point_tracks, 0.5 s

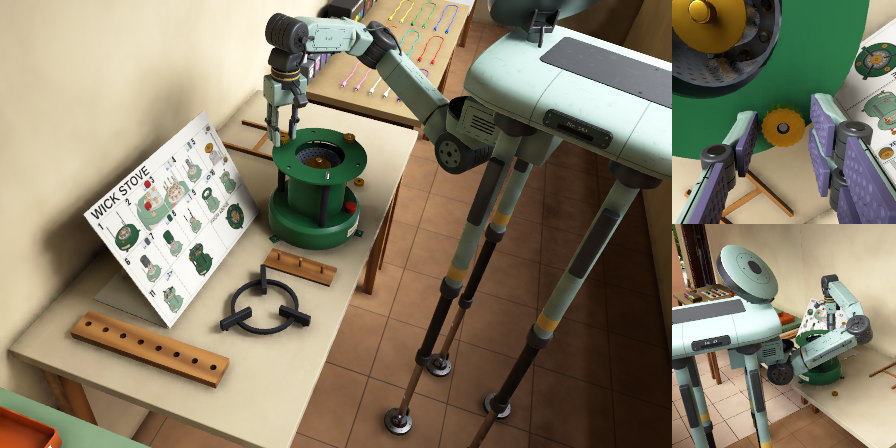R -126 -216 1283, -10 74 67, -84 30 -45, 36. Base. Camera 959, 10 -73 -67
0: (283.9, 87.1, 1.203)
1: (292.5, 130.0, 1.296)
2: (271.6, 135.2, 1.271)
base: (0.000, 0.000, 0.000)

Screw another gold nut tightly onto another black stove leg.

0: (284.1, 87.4, 1.204)
1: (281.4, 126.3, 1.305)
2: (283.0, 139.5, 1.264)
